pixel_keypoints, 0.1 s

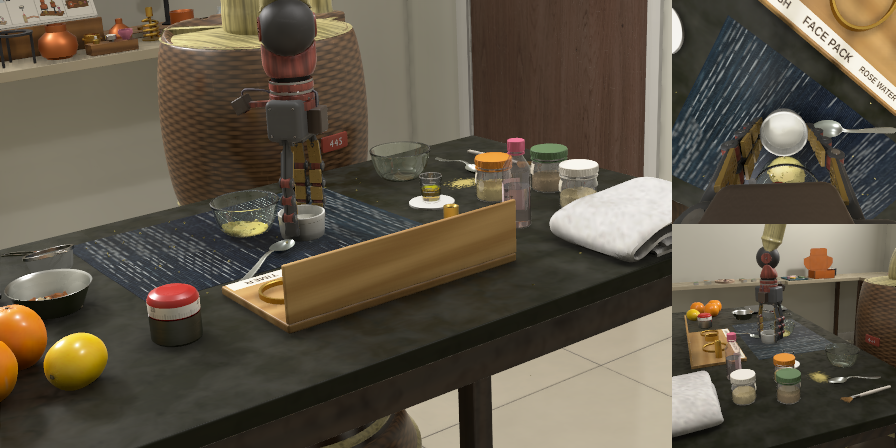R -52 -14 1656, 6 95 31, -31 32 -90, 67. Camera 540, -6 -95 -32

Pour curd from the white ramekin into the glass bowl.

R458367500473473498455498501
